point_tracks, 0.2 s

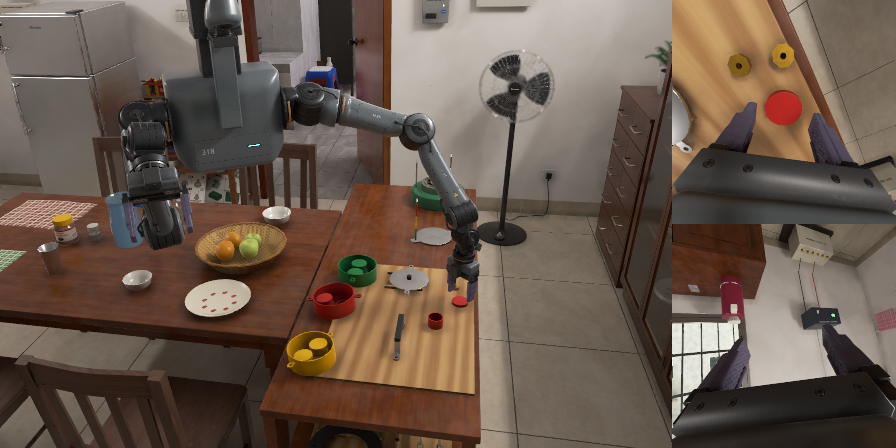R -336 11 1141, 26 89 -38, 95 -17 26, 94. L 405 221 1921, 3 89 46, 63 34 -70, 68. Base. Camera 1144, -3 -89 -46
0: (151.6, 175.3, 1.187)
1: (129.7, 233.9, 1.126)
2: (190.6, 223.7, 1.156)
10: (462.4, 259.2, 1.866)
11: (470.7, 296.9, 1.890)
12: (449.7, 285.5, 1.952)
base: (0.000, 0.000, 0.000)

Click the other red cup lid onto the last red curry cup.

0: (151.3, 175.3, 1.187)
1: (129.5, 233.9, 1.126)
2: (190.4, 223.7, 1.156)
10: (461.7, 264.8, 1.876)
11: (470.0, 302.2, 1.900)
12: (449.1, 290.7, 1.962)
